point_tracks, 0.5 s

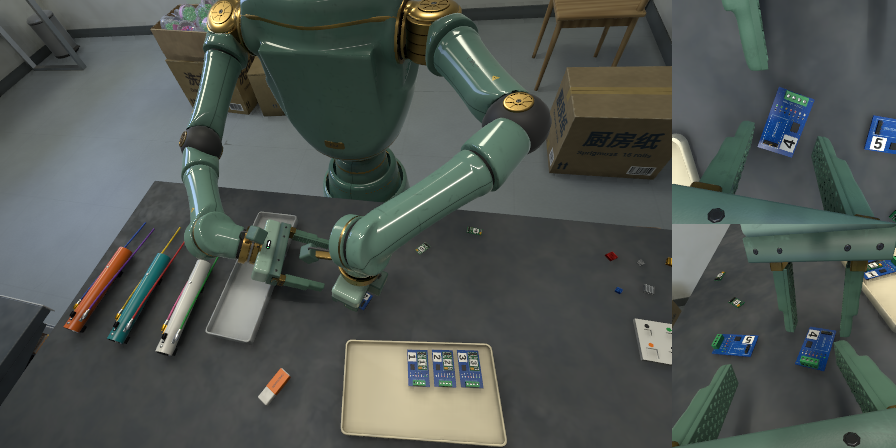R -30 78 690, 94 27 21, -11 83 -55, 82. L 41 128 678, 2 48 88, 46 -78 41, 50. Camera 664, -17 -57 -80
0: (258.4, 247.5, 0.666)
1: (322.9, 240.6, 0.719)
2: (315.7, 287.6, 0.662)
10: (358.7, 266.8, 0.572)
11: (364.5, 274.6, 0.692)
12: (348.4, 306.3, 0.663)

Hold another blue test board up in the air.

0: (258.4, 247.5, 0.666)
1: (323.0, 240.7, 0.719)
2: (315.8, 287.6, 0.662)
10: (356.4, 265.3, 0.578)
11: (363.3, 273.4, 0.697)
12: (343.9, 302.9, 0.671)
